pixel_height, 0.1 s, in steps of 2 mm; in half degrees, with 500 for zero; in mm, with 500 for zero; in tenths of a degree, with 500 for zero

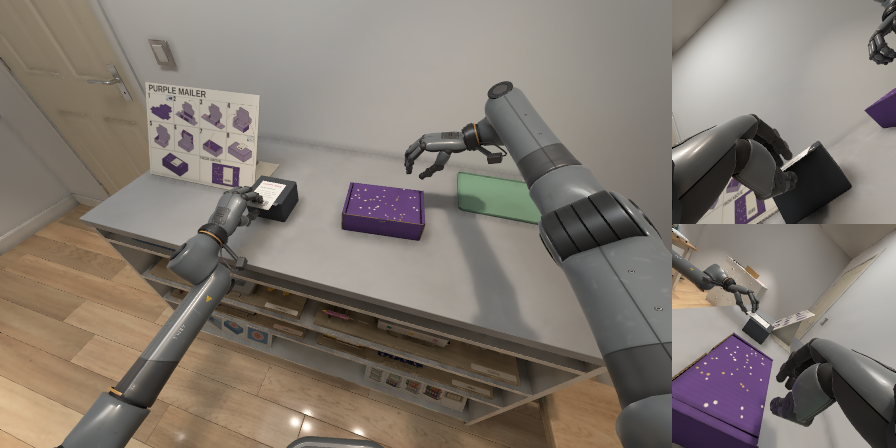R 222 399 598, -32 94 11, -90 -34 28, 22, tips 17 28 124, 25 66 124, 6 66 125, -14 66 121. L -217 458 521, 24 58 78, -17 82 -55, 16, tips 17 -30 123, 25 -63 125, 6 -62 125, -14 -64 121. Base. Camera 1388, 0 71 70, 100 0 0

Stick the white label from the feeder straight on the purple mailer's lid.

R416170494t500500500i500499500m500500500r500500500 L256204465500499500493t500496500i500504500m500505500r500504500 B500500500
